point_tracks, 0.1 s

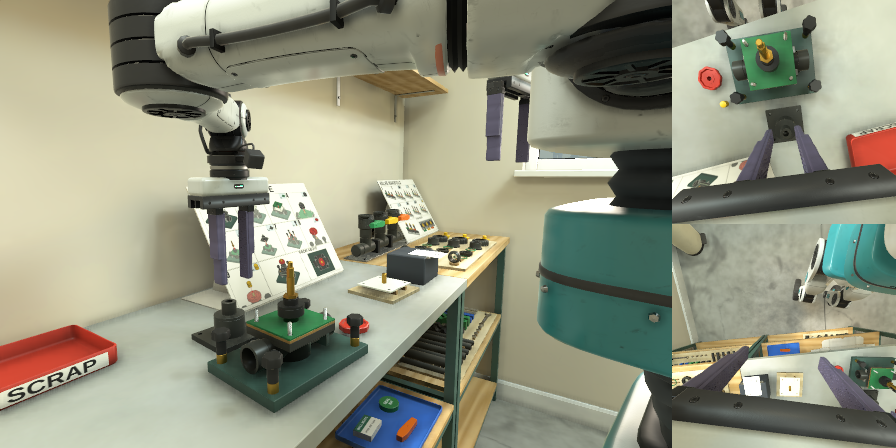R 345 -137 733, 0 99 13, -73 9 -67, 128. L -177 86 635, 0 99 14, -65 11 -76, 40. Base. Camera 1113, 0 -99 -13
0: (511.7, 92.3, 0.717)
1: (522.2, 155.9, 0.783)
2: (491.3, 153.2, 0.683)
10: (230.1, 203.7, 0.618)
11: (217.6, 276.5, 0.613)
12: (247.1, 269.3, 0.658)
base: (0.000, 0.000, 0.000)

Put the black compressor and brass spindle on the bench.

0: (511.8, 92.1, 0.717)
1: (522.3, 155.7, 0.783)
2: (491.4, 153.1, 0.683)
10: (243.9, 189.4, 0.592)
11: (226.8, 266.4, 0.580)
12: (264.6, 257.8, 0.638)
